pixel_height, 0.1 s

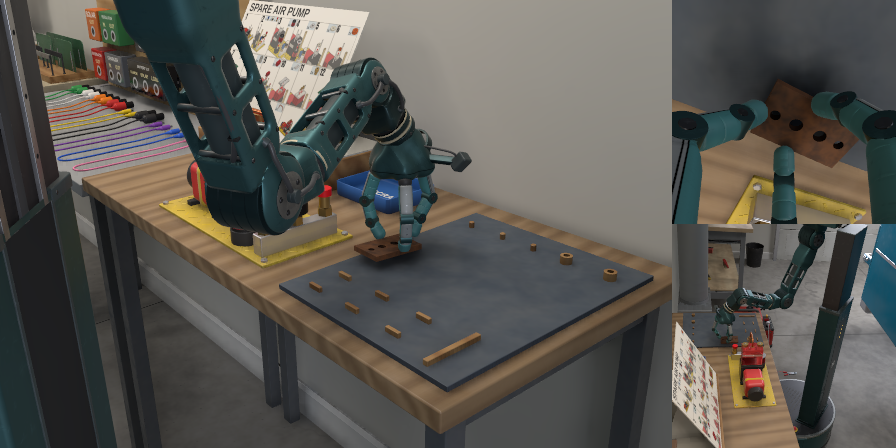R 85 433 1027, 0 100 0, -84 0 -55, 44, tips 0 -23 153, 29 17 156, -30 17 156. Base. Camera 468, -1 38 93, 100 3 0

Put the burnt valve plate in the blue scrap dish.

R400224045500500500485t500499500i486492496m513493496 B500500500
